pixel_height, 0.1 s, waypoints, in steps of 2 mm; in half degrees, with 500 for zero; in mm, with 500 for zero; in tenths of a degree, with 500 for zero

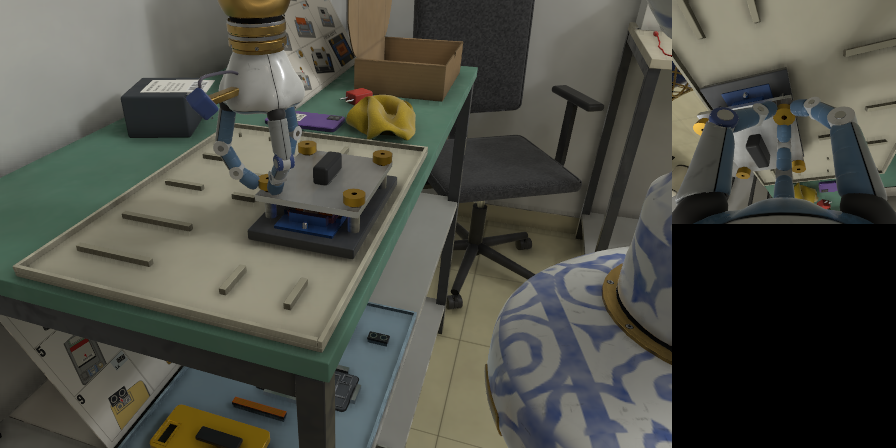R -81 274 576, 0 100 1, -47 -1 88, 20, tips 0 -18 145, 17 7 144, -15 9 145. Base. Camera 1208, 0 51 86, 100 1 0

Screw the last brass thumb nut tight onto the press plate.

R270179466500580500486t500509496i485492492m511487493 B500500500
